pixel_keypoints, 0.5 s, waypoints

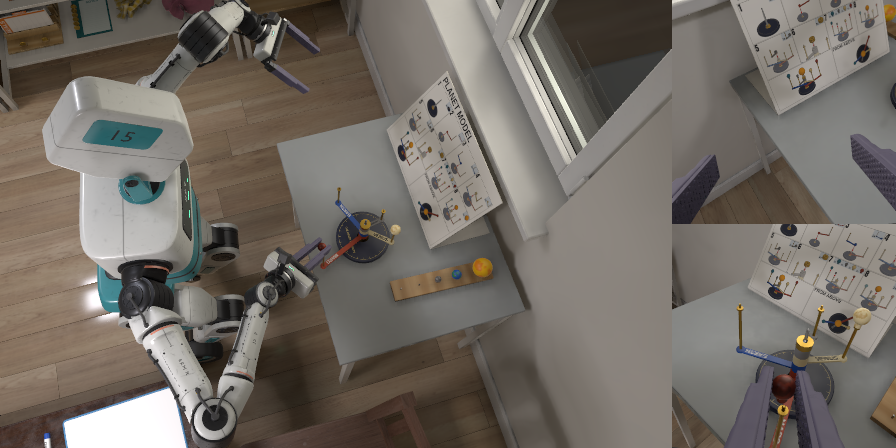R -37 59 1523, 52 -42 74, 78 60 -20, 21. L -76 -436 1639, 70 41 59, -20 90 -39, 128. Base. Camera 1646, 3 -35 -93

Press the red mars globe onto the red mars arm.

R461569507483532505489539508 B500500500
